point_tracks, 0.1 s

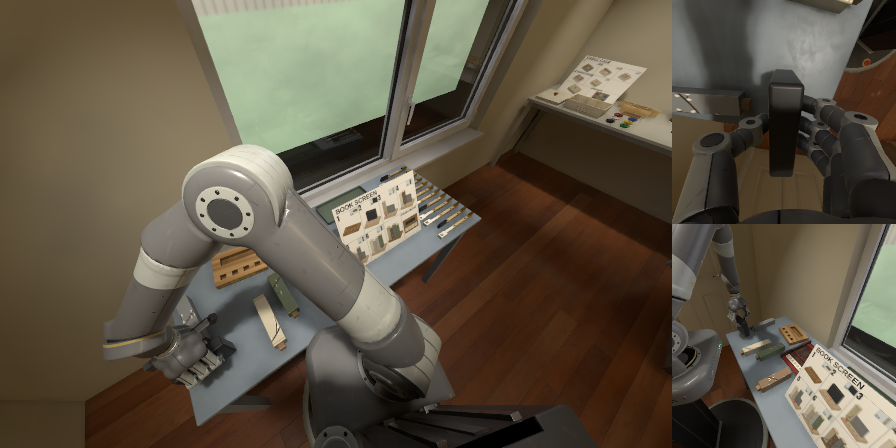R -381 381 643, 0 63 78, 68 57 -46, 31, tips 0 -28 175, 30 25 178, 0 25 178, -30 25 178. Base. Camera 873, 0 -63 -78
0: (179.7, 347.6, 0.549)
1: (198.6, 348.4, 0.654)
2: (205.9, 363.2, 0.631)
3: (0.000, -0.028, 0.175)
4: (0.030, 0.025, 0.178)
5: (0.000, 0.025, 0.178)
6: (-0.030, 0.025, 0.178)
base: (0.000, 0.000, 0.000)

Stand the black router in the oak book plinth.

0: (172.0, 344.8, 0.524)
1: (194.1, 348.4, 0.626)
2: (199.3, 359.2, 0.609)
3: (0.000, -0.009, 0.168)
4: (0.030, 0.014, 0.175)
5: (0.000, 0.014, 0.175)
6: (-0.030, 0.014, 0.175)
